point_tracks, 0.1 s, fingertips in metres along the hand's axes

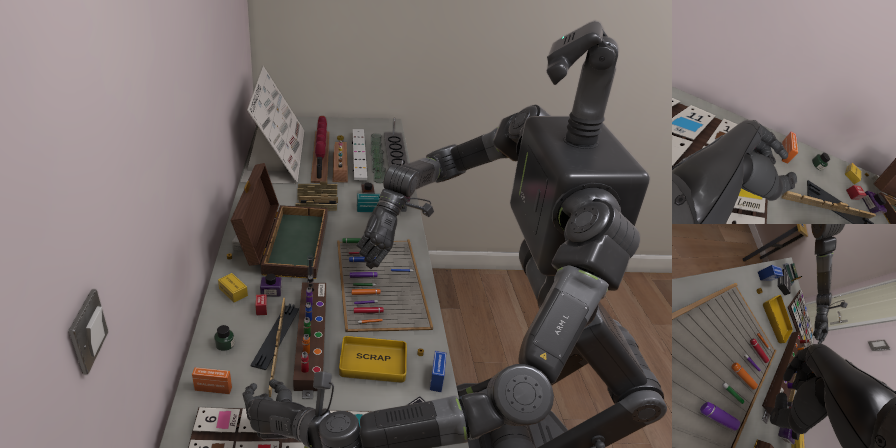R 73 94 1445, -54 72 44, 2 53 -85, 9, tips 17 29 106, 18 63 108, 6 43 74, -10 40 66, -22 39 59. L -140 315 1119, -25 -23 94, 97 -13 22, 12, tips 15 -28 125, 15 -66 125, 6 -43 74, -10 -41 66, -21 -39 60. Base. Camera 980, 2 -83 -56
0: (392.1, 226.1, 1.393)
1: (363.8, 257.0, 1.457)
2: (364.6, 263.9, 1.433)
3 thumb: (0.017, 0.029, 0.106)
4 index: (0.018, 0.063, 0.108)
5 middle: (0.006, 0.043, 0.074)
6 ring: (-0.010, 0.040, 0.066)
7 little: (-0.022, 0.039, 0.059)
10: (271.4, 419.2, 1.006)
11: (270.6, 383.9, 1.123)
12: (254.4, 387.0, 1.115)
13 thumb: (0.015, -0.028, 0.125)
14 index: (0.015, -0.066, 0.125)
15 middle: (0.006, -0.043, 0.074)
16 ring: (-0.010, -0.041, 0.066)
17 little: (-0.021, -0.039, 0.060)
base: (0.000, 0.000, 0.000)

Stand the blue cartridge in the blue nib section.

0: (394.2, 221.3, 1.415)
1: (373.4, 255.7, 1.483)
2: (374.3, 261.6, 1.461)
3 thumb: (0.017, 0.030, 0.106)
4 index: (0.018, 0.060, 0.107)
5 middle: (0.006, 0.044, 0.074)
7 little: (-0.021, 0.039, 0.059)
10: (271.6, 419.1, 1.006)
11: (270.7, 383.9, 1.123)
12: (254.7, 387.0, 1.116)
13 thumb: (0.015, -0.028, 0.124)
15 middle: (0.007, -0.044, 0.075)
17 little: (-0.021, -0.039, 0.059)
